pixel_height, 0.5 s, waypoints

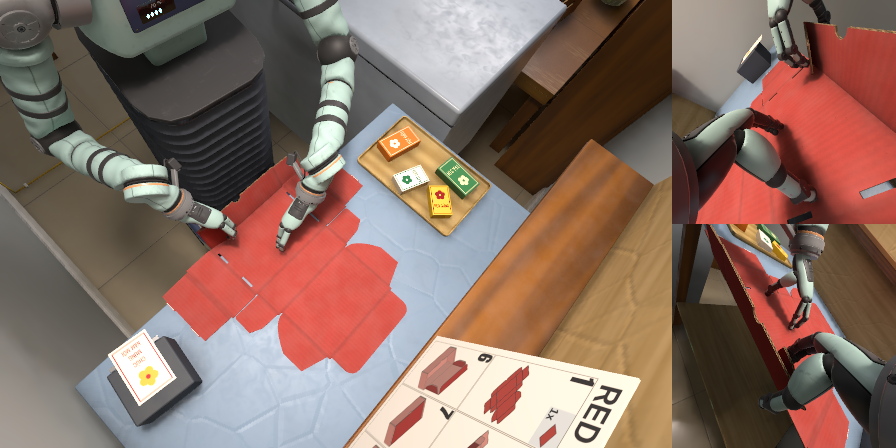R -189 867 315, 0 100 0, 95 0 -30, 54, tips 13 6 105, 17 72 105, 3 72 105. L -22 891 327, 0 100 -3, 51 3 86, 81, tips 13 10 102, 18 -89 104, 3 -90 105. Base. Camera 903, 9 93 36, 100 -9 0

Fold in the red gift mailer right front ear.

R213231086500500500527t500483499i501517499m500517500 L297217030503500499500t499499502i500500500m500501502 B500500500
